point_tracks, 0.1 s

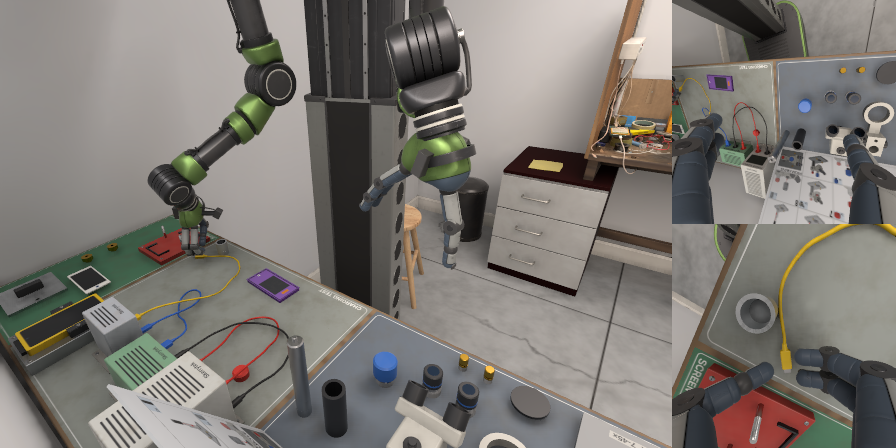R -375 71 1045, 5 88 48, -1 48 -88, 20, tips 0 -18 129, 12 18 130, -12 19 130. L 105 5 546, -20 76 62, 68 56 -47, 126, tips 0 75 145, 12 -74 147, -12 -74 147. Base. Camera 569, -5 -88 -48
0: (190.0, 209.9, 0.988)
1: (202.3, 244.8, 1.062)
2: (197.7, 252.5, 1.028)
3: (0.000, -0.018, 0.129)
4: (0.012, 0.018, 0.130)
5: (-0.012, 0.019, 0.130)
10: (437.3, 154.0, 0.472)
11: (448.4, 256.6, 0.512)
12: (370.7, 199.6, 0.581)
13: (0.000, 0.075, 0.145)
14: (0.012, -0.074, 0.147)
15: (-0.012, -0.074, 0.147)
base: (0.000, 0.000, 0.000)

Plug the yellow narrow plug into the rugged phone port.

0: (193.1, 218.7, 0.999)
1: (204.7, 252.8, 1.072)
2: (200.7, 260.1, 1.040)
3: (0.000, -0.018, 0.128)
4: (0.012, 0.017, 0.130)
5: (-0.012, 0.018, 0.130)
10: (437.1, 154.1, 0.472)
11: (448.2, 256.6, 0.512)
12: (370.5, 199.7, 0.581)
